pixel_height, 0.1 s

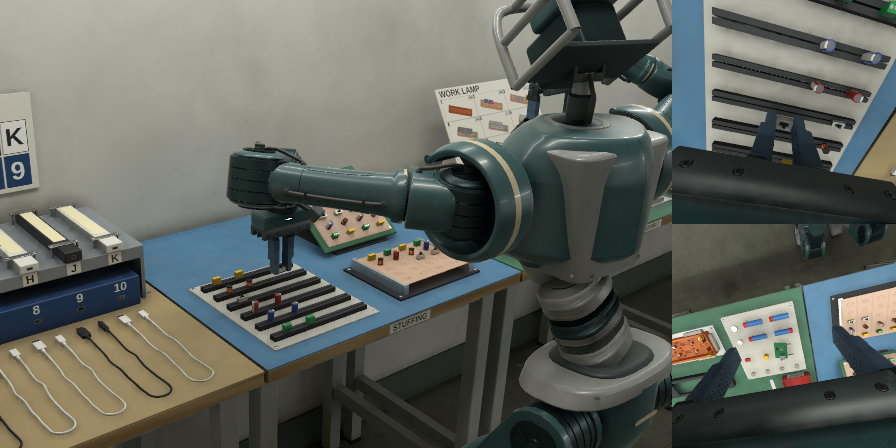R 467 422 1682, 0 100 0, -77 0 -64, 110. L -86 666 1457, 0 100 0, -77 0 -64, 19. Base. Camera 732, 1 37 93, 100 -3 0

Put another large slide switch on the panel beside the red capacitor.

R548125309 L301260069500500500498 B500500500
